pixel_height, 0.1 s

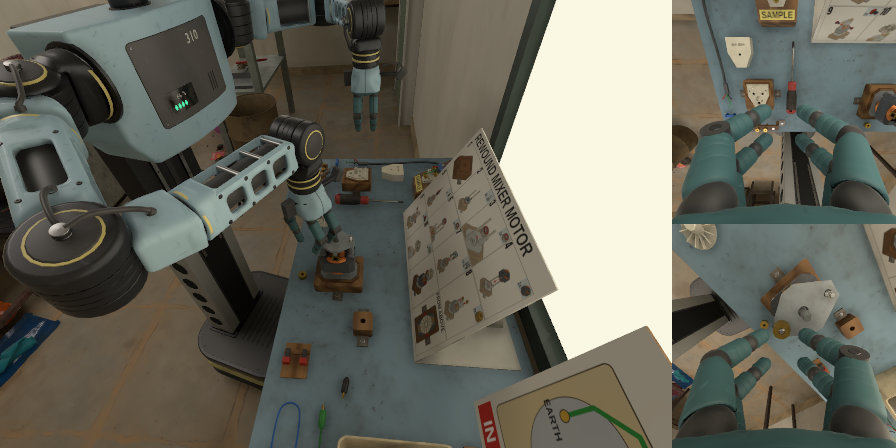R -79 462 435, 0 100 0, 72 0 -70, 29, tips 19 -22 131, 19 23 131, -19 23 131, -19 -23 131. L 48 369 735, 0 100 0, -10 0 -99, 25, tips 19 21 131, 19 -21 131, -19 -21 131, -19 21 131. Base. Camera 619, -5 70 71, 100 7 0

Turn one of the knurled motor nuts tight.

R313237155500498500492t500504499i500495499m500495499r500505499 L365120250500500500499t500500500i500500501m500500500r500499501 B500500500
